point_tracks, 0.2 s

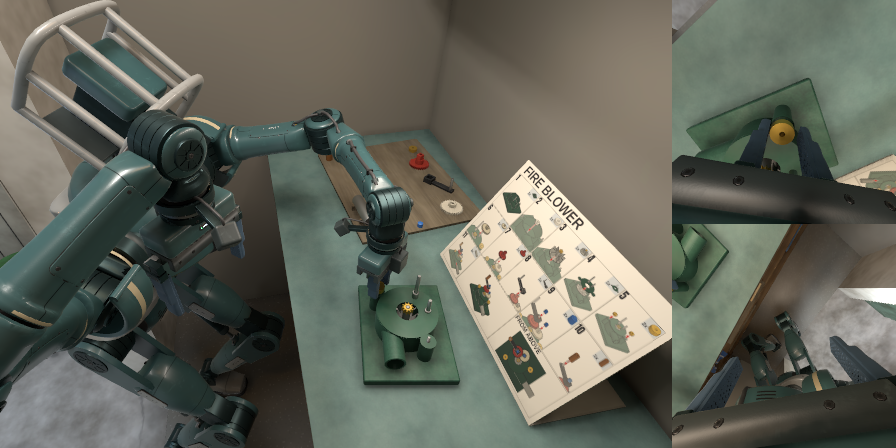R -178 72 563, -1 74 67, -52 57 -64, 110. L 88 126 830, -1 74 67, 58 -54 61, 35. Base. Camera 733, 1 -75 -67
0: (187.1, 208.5, 0.483)
1: (238.3, 246.5, 0.605)
2: (170.9, 307.5, 0.522)
10: (383.2, 242.7, 0.749)
11: (384.7, 276.0, 0.846)
12: (371.0, 292.9, 0.813)
base: (0.000, 0.000, 0.000)

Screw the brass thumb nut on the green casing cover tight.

0: (187.3, 208.6, 0.483)
1: (238.5, 246.6, 0.605)
2: (171.1, 307.6, 0.522)
10: (383.2, 242.6, 0.750)
11: (378.6, 274.3, 0.850)
12: (377.4, 294.9, 0.810)
